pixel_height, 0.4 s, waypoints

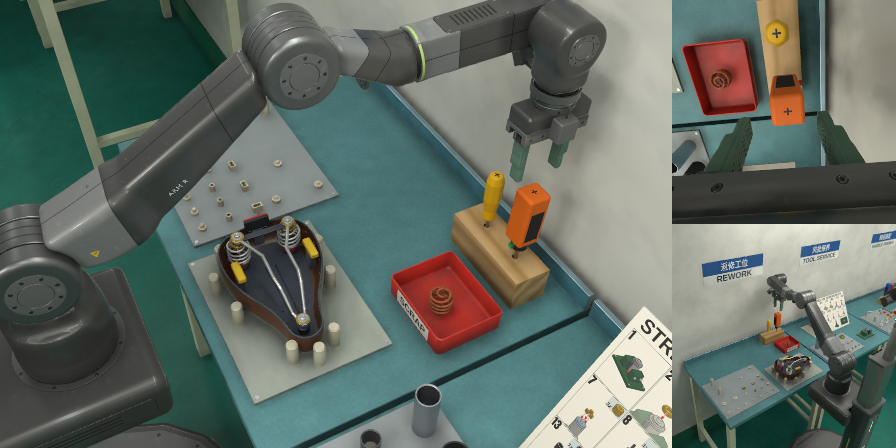R 298 732 835, 0 100 0, 90 0 44, 62. Base. Camera 1002, -1 72 70, 100 1 0

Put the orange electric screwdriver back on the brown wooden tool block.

done
